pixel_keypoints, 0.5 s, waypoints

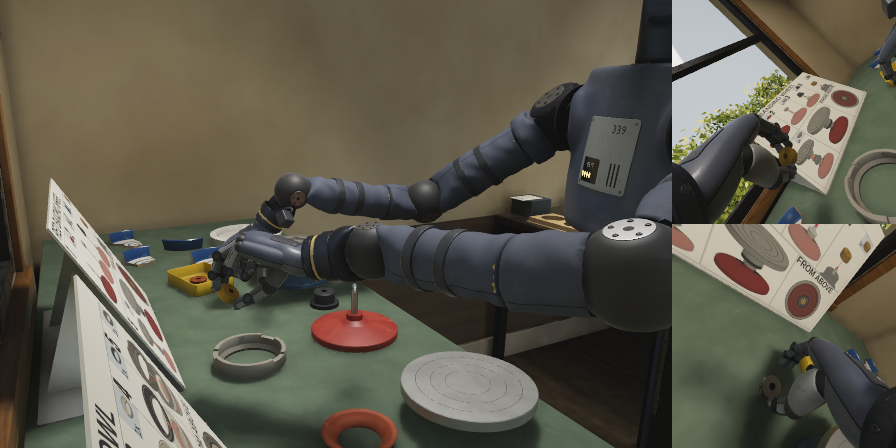R -191 127 1124, -2 95 31, -99 2 -13, 50, tips 15 14 125, 24 79 125, 6 79 125, -10 40 66, -22 39 60. L -149 95 779, -66 70 27, 69 71 -15, 22, tips 15 -27 124, 24 -64 125, 6 -64 126, -10 -43 56, -22 -42 51. Base. Camera 434, 0 -97 -24

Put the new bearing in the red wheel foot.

R406505509425589500391590503t500500500m500500500r500500500l500500500 L448510500401608501388588498t502482495i498510497m500506497r500500500l500500500 B500500500
